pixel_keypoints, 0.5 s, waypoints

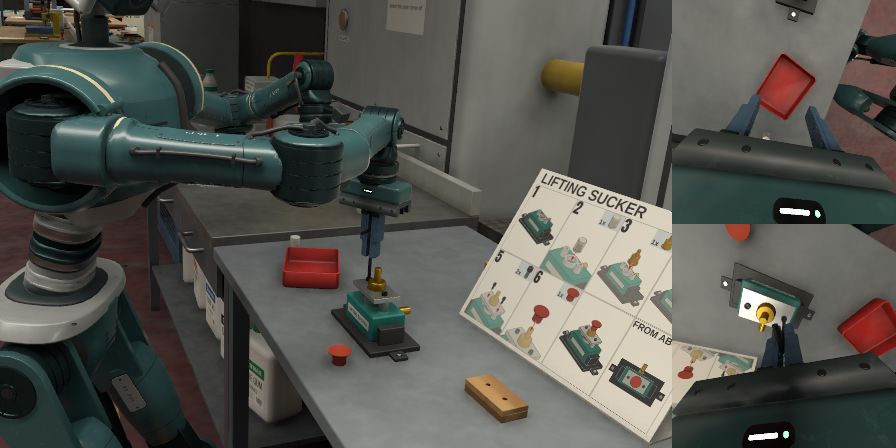R 59 42 1193, -6 95 32, -83 -22 52, 4. L -36 -76 1384, 3 99 12, -92 7 -38, 64. Base. Camera 547, 5 -95 -31

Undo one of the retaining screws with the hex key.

R539426499534532497533526501 L479348500
